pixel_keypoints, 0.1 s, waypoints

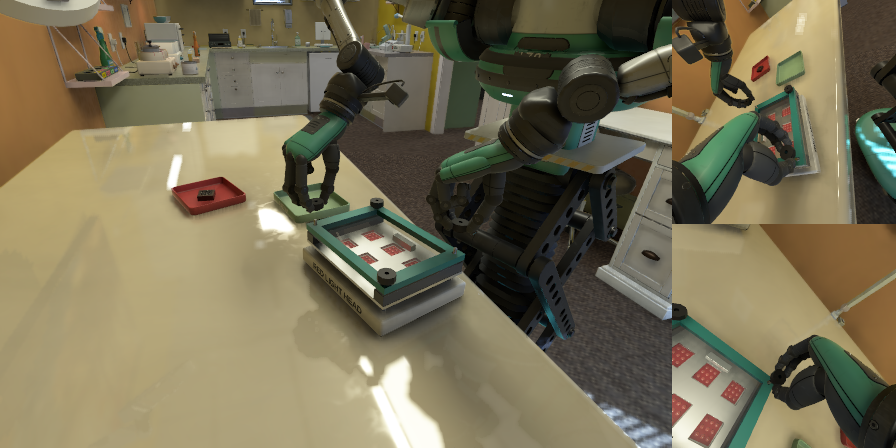R -35 -40 612, -1 88 48, -79 29 -54, 17, tips 15 30 124, 25 62 126, 7 60 125, -10 43 56, -22 42 51. L 181 -2 535, 0 88 48, 77 30 -56, 16, tips 16 -32 123, 23 -64 125, 6 -62 124, -10 -43 56, -22 -42 51. Base. Camera 380, 1 -88 -47

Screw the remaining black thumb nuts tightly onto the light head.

R475354501483461495472466505t502508498i498493498m500497499r500500500l501499501 L638374499631500506617493492t502479492i499514495m500509496r500501500l500500500 B500500500
